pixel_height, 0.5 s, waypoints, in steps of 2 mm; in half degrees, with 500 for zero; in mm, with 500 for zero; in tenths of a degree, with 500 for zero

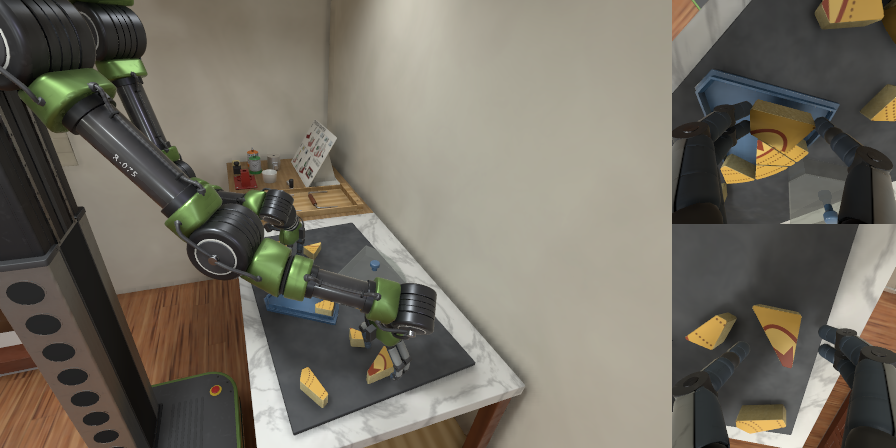R 133 637 502, 9 99 8, 62 0 -78, 76, tips 0 -47 145, 12 45 147, -12 46 147. L -109 615 815, 0 100 0, 37 0 93, 68, tips 0 42 145, 12 -42 146, -12 -43 146. Base. Camera 1585, 2 50 87, 100 -4 0

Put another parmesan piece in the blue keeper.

R381359468501500499473t500514500i500488500m500488500 L292264481500500500485t500490499i500509499m500509499 B500500500
